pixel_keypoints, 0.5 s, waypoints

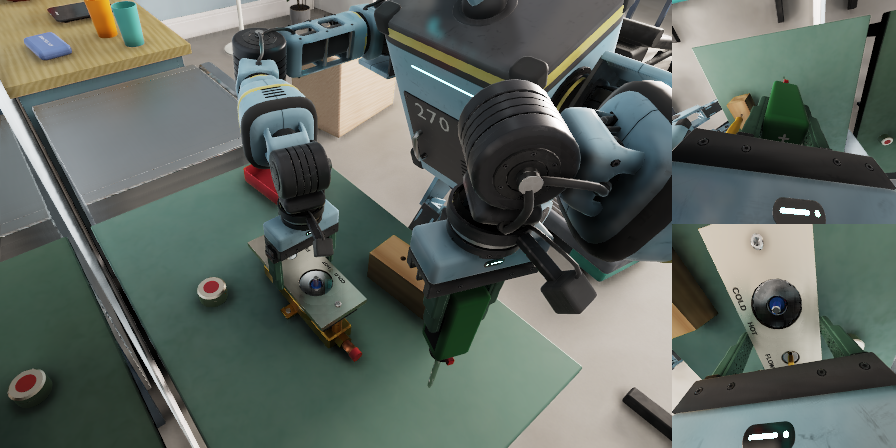R -56 75 752, -2 72 70, -79 41 -45, 92. L 125 92 457, -1 72 70, -96 19 -20, 42. Base. Camera 1517, 2 -72 -69

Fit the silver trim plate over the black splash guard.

R465495512490551507442590514 L646507497597636500640620494 B500500500
